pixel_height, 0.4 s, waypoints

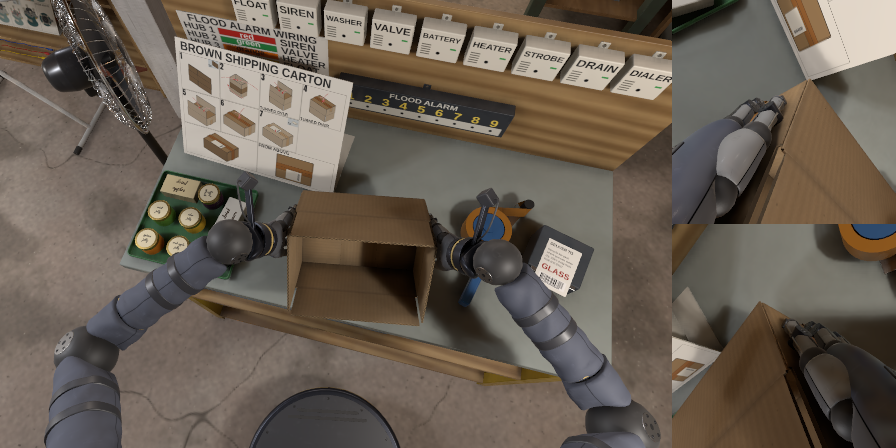R 121 799 296, -90 35 25, 42 83 35, 32, tips 56 104 75, 27 145 94, 5 156 98, -18 147 95, -40 124 84. L -33 802 309, 93 35 10, 36 -83 -42, 32, tips 56 -103 75, 27 -145 95, 5 -156 99, -18 -147 95, -40 -123 85. Base. Camera 992, -1 93 37, 100 1 0

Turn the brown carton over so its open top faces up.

R391227173452496510485t501499501i500491510m499491511r499491511l500497503 L329222171451502498484t500500500i500508508m500509510r500508509l501503504 B500500500
